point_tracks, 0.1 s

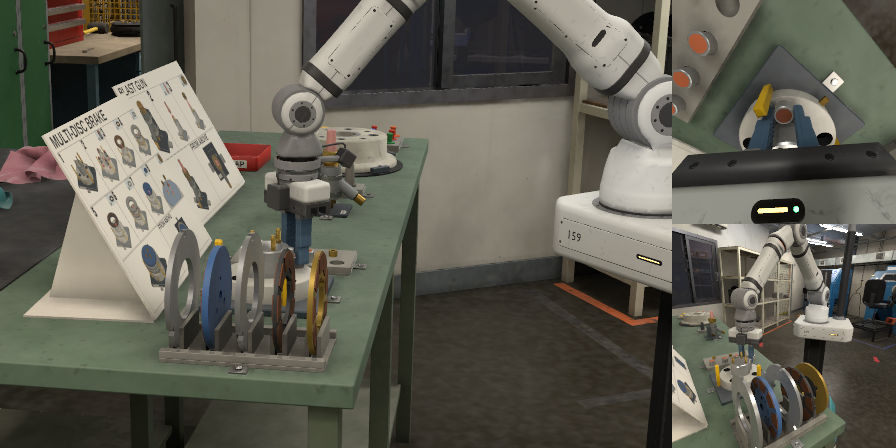R -62 46 1724, -2 97 26, 61 22 -76, 22. Base. Camera 545, 2 -97 -25
0: (296.1, 176.9, 1.692)
1: (287.1, 249.7, 1.740)
2: (303.0, 256.3, 1.707)
base: (0.000, 0.000, 0.000)

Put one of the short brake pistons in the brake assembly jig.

0: (296.9, 180.3, 1.694)
1: (291.9, 254.6, 1.733)
2: (299.6, 257.9, 1.718)
